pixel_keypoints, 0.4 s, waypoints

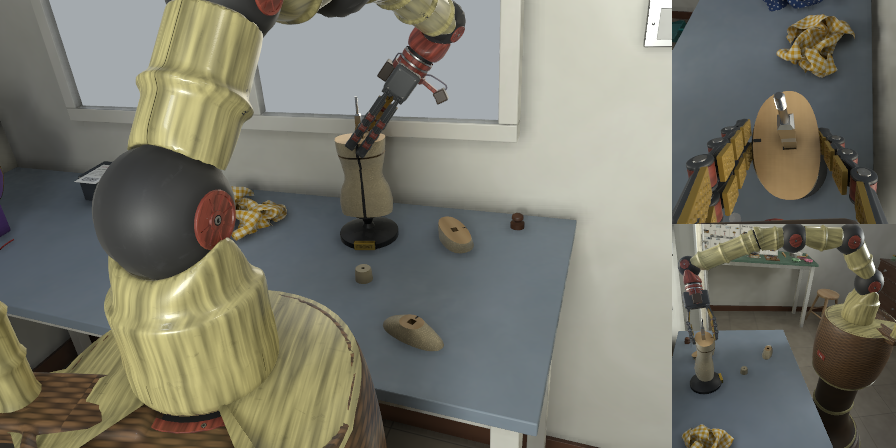R 54 -177 1266, -52 71 47, 20 -43 88, 67. Base. Camera 692, -11 -87 -48

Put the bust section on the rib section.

R558306502520389493529363510 B500500500
